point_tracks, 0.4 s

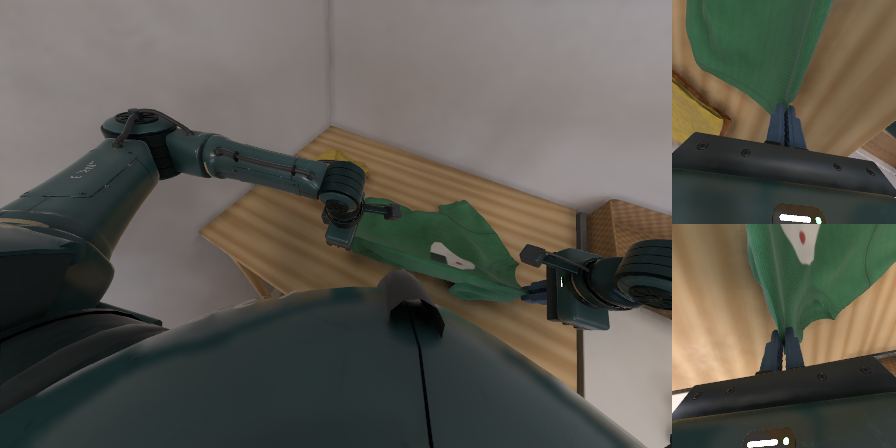R 378 138 436, 9 39 92, 32 -88 35, 6. L 29 27 524, 9 39 91, -32 88 -35, 3. Base. Head 14 53. Camera 1276, 0 -61 -79
0: (587.8, 284.9, 0.326)
1: (529.3, 300.4, 0.431)
2: (529.5, 287.0, 0.441)
10: (344.6, 212.3, 0.414)
11: (345.8, 239.1, 0.520)
12: (348.7, 230.4, 0.528)
base: (0.000, 0.000, 0.000)
head: (0.248, 0.919)

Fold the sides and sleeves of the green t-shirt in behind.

0: (587.8, 285.8, 0.326)
1: (529.3, 301.2, 0.431)
2: (529.5, 287.5, 0.441)
10: (345.1, 212.3, 0.419)
11: (346.0, 239.6, 0.524)
12: (348.5, 232.0, 0.532)
